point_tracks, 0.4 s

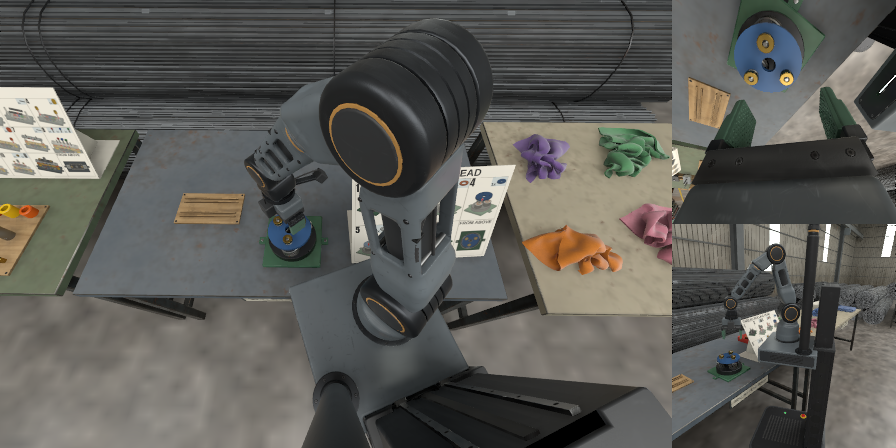R -122 -22 660, 0 46 89, 65 68 -35, 80. Base. Head -20 63. Camera 800, 0 -46 -89
0: (276.6, 185.9, 0.553)
1: (274.3, 200.9, 0.677)
2: (297.9, 227.7, 0.643)
base: (0.000, 0.000, 0.000)
head: (-0.351, 1.095)

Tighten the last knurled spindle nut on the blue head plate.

0: (279.5, 184.5, 0.536)
1: (272.6, 204.2, 0.655)
2: (305.2, 224.1, 0.629)
head: (-0.350, 1.092)
